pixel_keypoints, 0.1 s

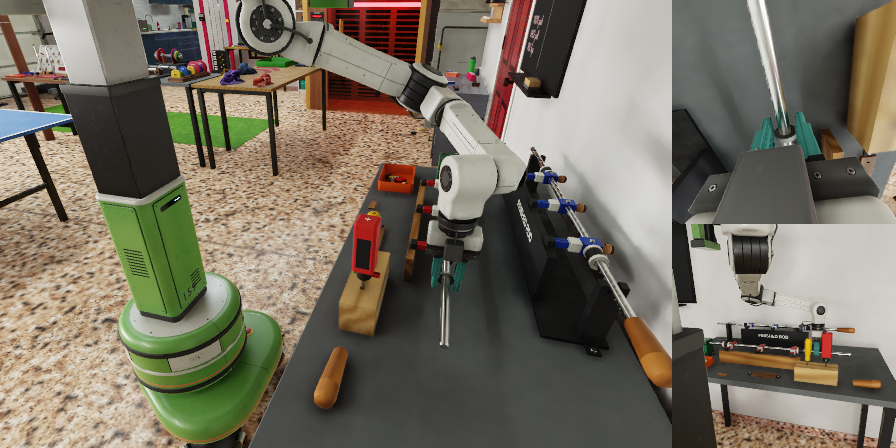R 220 114 738, 0 87 50, -96 -13 23, 31. Base. Camera 1366, 0 -86 -50

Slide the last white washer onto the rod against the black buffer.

R617493544619569543597564539 B500500500
